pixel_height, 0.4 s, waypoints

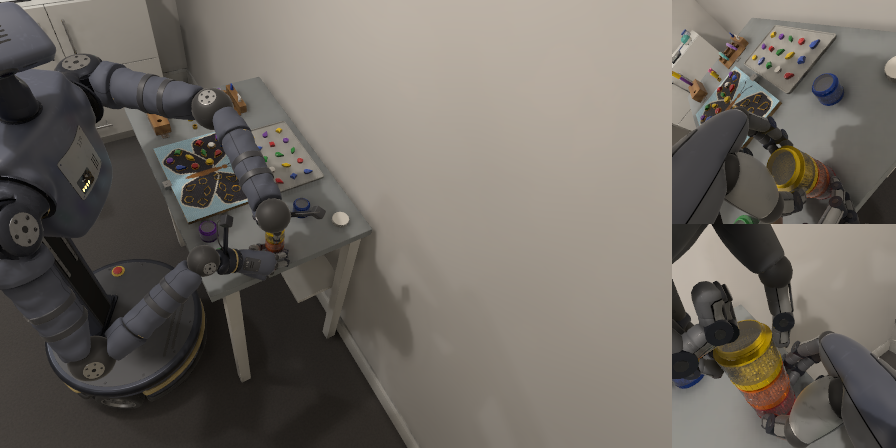R -56 999 654, 25 65 72, 95 0 -33, 40, tips 16 17 124, 24 73 125, 5 71 125, -10 43 56, -22 42 51. L -55 922 667, 0 100 0, 19 0 -98, 42, tips 15 -17 124, 24 -75 125, 6 -74 125, -10 -40 64, -21 -40 58. Base. Camera 1021, 9 79 60, 99 -11 0

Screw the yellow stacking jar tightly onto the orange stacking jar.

R274249021500475500485t503542485i497476492m500479491r500500500l500500500 L274229097500588500484t504457485i498522494m500522492r500500496l500500497 B500500500
